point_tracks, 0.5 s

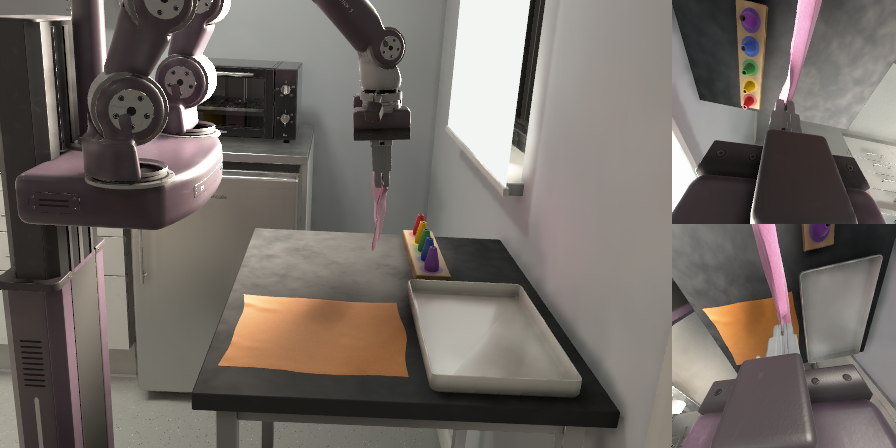R 80 -78 1166, 3 95 32, 100 -2 -2, 2. L 86 -143 1374, 3 95 31, -100 3 2, 2. Base. Camera 1373, 5 -95 -31
0: (380.3, 109.0, 1.128)
1: (374.3, 178.2, 1.167)
2: (387.1, 177.9, 1.166)
10: (376.2, 94.1, 1.337)
11: (371.8, 153.3, 1.374)
12: (382.5, 153.0, 1.374)
base: (0.000, 0.000, 0.000)

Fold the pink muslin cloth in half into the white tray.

0: (438.1, 120.0, 1.049)
1: (437.2, 194.0, 1.087)
2: (449.9, 192.5, 1.086)
10: (421.6, 102.1, 1.257)
11: (422.6, 164.9, 1.293)
12: (432.9, 163.5, 1.292)
